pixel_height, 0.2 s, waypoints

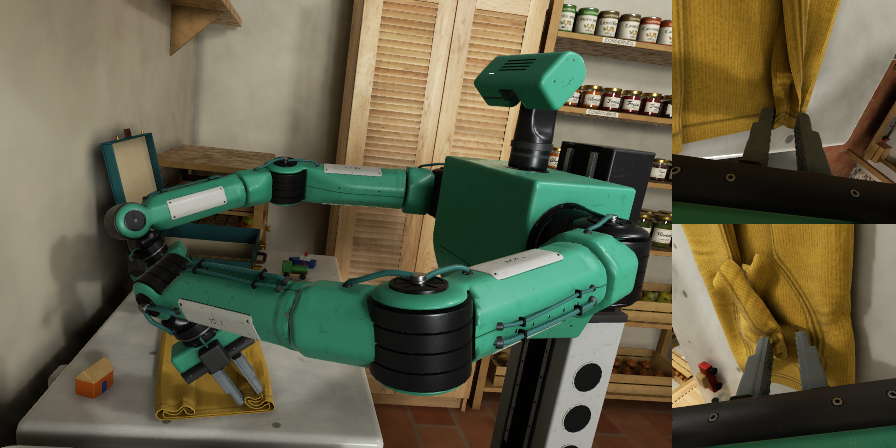R -257 433 958, 56 81 16, -78 58 -23, 23. L -89 441 678, 55 82 16, 79 -57 24, 21. Base. Camera 473, 3 24 97, 99 -11 0

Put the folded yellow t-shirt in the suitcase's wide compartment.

R189301040500499500509 L246388032501500500509 B500500500
